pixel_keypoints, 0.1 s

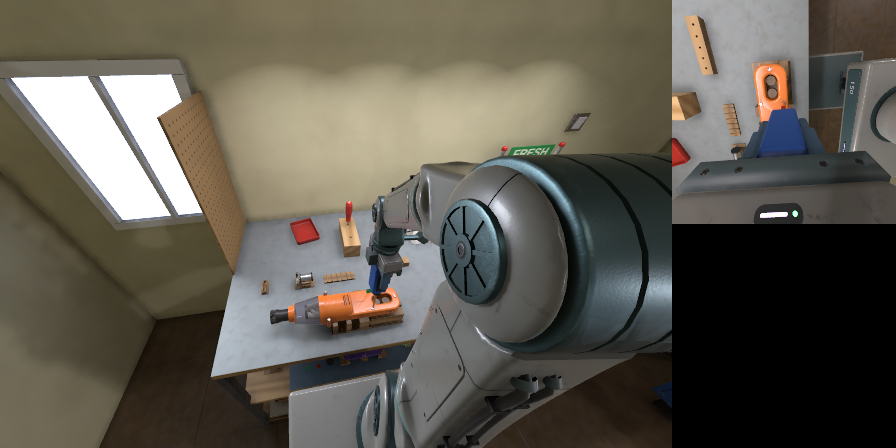R 123 147 615, 2 77 64, 18 63 -76, 42. Base. Head -10 40. Camera 1528, 0 -76 -64

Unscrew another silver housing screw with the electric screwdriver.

R548536511540570503546593516 B500500500 E500500
